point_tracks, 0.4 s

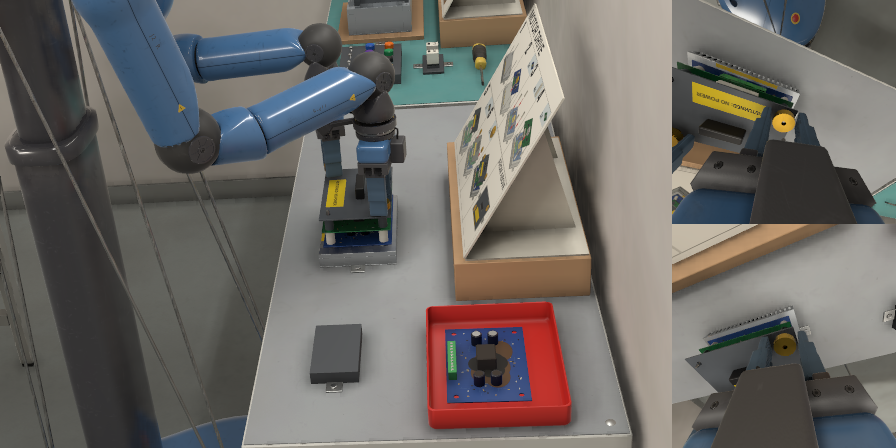R 75 -38 1857, 9 87 49, -19 50 -85, 39. L -6 -106 1995, 9 87 48, -12 -47 87, 36. Base. Camera 987, -9 -87 -49
0: (374.8, 134.7, 1.798)
1: (382.8, 191.9, 1.882)
2: (377.2, 208.9, 1.832)
10: (324.9, 101.1, 1.937)
11: (329.6, 156.7, 2.020)
12: (333.3, 170.1, 1.971)
base: (0.000, 0.000, 0.000)

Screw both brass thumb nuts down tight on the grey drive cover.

0: (374.7, 134.8, 1.798)
1: (367.6, 194.2, 1.879)
2: (392.4, 206.7, 1.834)
10: (325.0, 101.1, 1.937)
11: (318.8, 160.4, 2.010)
12: (344.6, 166.0, 1.980)
